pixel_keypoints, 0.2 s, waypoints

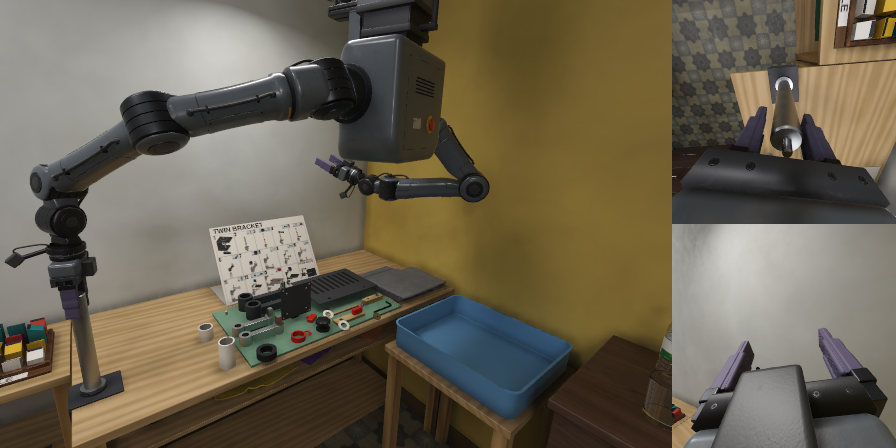R -40 -252 1345, -80 -51 32, 50 -27 82, 94. L -593 191 782, -4 96 26, -37 -26 89, 48. Base. Camera 1394, 2 -97 -26

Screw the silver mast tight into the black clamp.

R514424500 L235549502240614491247630512 B500500500
